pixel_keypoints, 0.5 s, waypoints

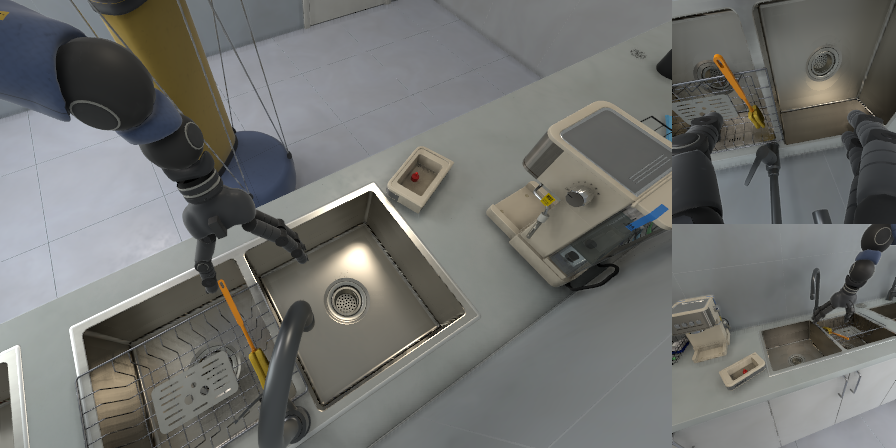R -153 81 576, 25 73 64, 93 -36 5, 152, tips 0 -90 177, 15 90 178, -15 89 178. Camera 1485, 2 -48 -87

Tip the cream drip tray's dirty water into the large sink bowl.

R461420613445521583516461617t500497499i500500500m500502500
